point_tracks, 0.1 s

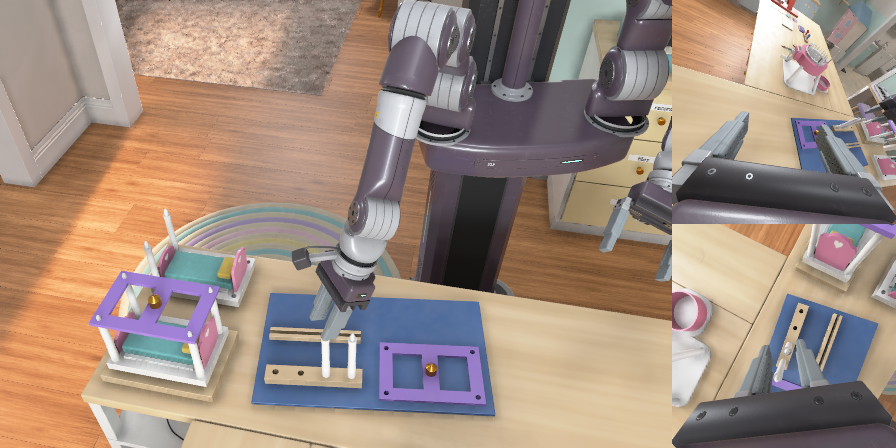R -18 165 1023, -34 79 51, -44 -61 66, 34. L 496 58 1013, -46 87 -15, -89 -46 2, 94. Base. Camera 1007, 0 -73 -69
0: (349.0, 267.7, 0.961)
1: (331.2, 333.7, 1.005)
2: (317.2, 310.3, 1.040)
10: (662.8, 195.0, 1.030)
11: (604.2, 241.9, 1.014)
12: (665.9, 274.0, 1.012)
base: (0.000, 0.000, 0.000)

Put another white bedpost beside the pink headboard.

0: (348.7, 268.9, 0.964)
1: (331.0, 334.9, 1.007)
2: (317.0, 311.6, 1.043)
10: (662.9, 195.1, 1.031)
11: (604.3, 241.9, 1.014)
12: (666.0, 274.1, 1.012)
